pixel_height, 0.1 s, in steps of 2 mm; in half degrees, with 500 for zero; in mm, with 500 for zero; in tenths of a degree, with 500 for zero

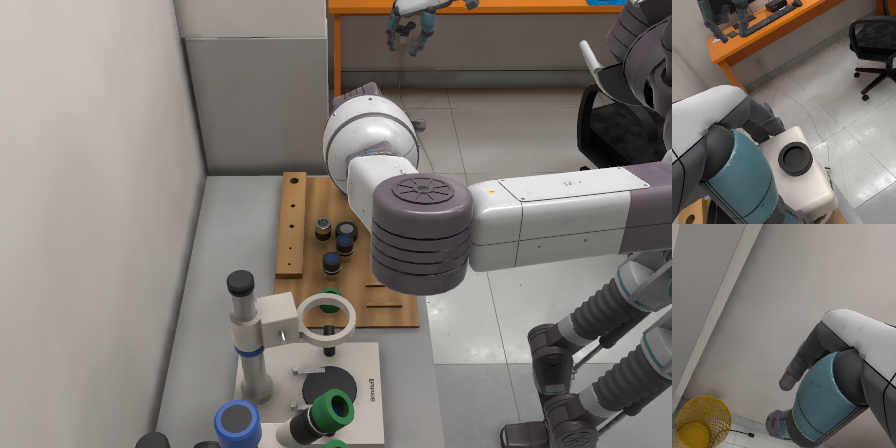R 164 839 1469, -18 98 3, -97 -18 16, 15, tips 22 33 154, 23 83 155, 9 55 93. L 117 892 1074, 17 99 -1, -15 1 -99, 93, tips 24 -2 154, 34 -116 154, 9 -115 154. Base. Camera 1893, 0 70 71, 100 0 0

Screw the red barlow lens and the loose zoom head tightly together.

R402046527500500500501t500500500i500500500m500500500 L392167498500538501485t499458497i498521501m499521498 B500500500
